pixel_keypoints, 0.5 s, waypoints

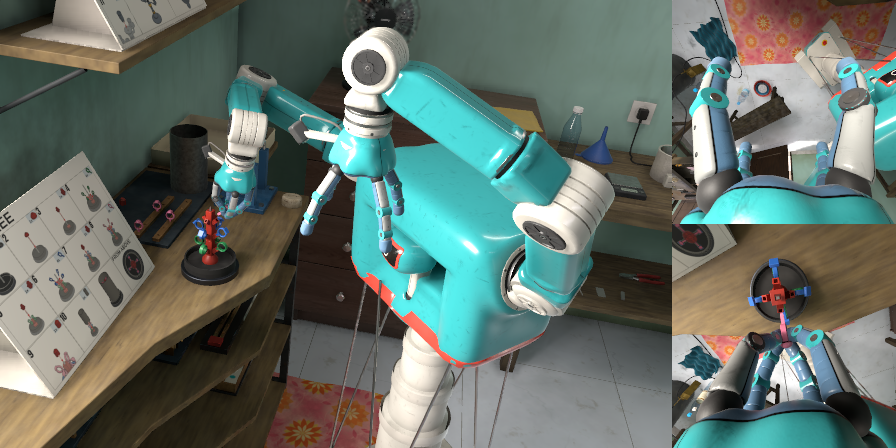R -232 -27 1394, -28 75 60, 95 11 30, 2, tips 0 -6 124, 9 0 123, 0 9 124, -7 0 124. L 25 -9 869, -10 86 50, -51 -47 72, 126, tips 0 73 123, 73 0 123, 0 -73 123, -73 0 123. Base. Camera 1679, 10 -86 -49

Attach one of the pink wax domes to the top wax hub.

R401415501388481501395481500t500507497i494498497m502492496r509500495 L529365500 B500500500
